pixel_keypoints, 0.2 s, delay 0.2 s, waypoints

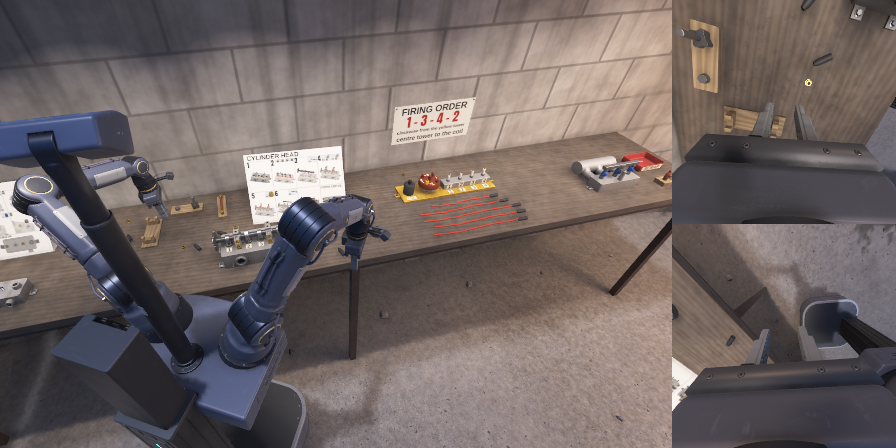R 65 119 1125, 2 74 68, -27 65 -70, 40. L -678 -46 1370, 12 70 70, 35 63 -69, 30. Base. Camera 1037, -2 -73 -68

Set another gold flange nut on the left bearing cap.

R520514500521543500517563500 L293447513313483521306476512 B500500500
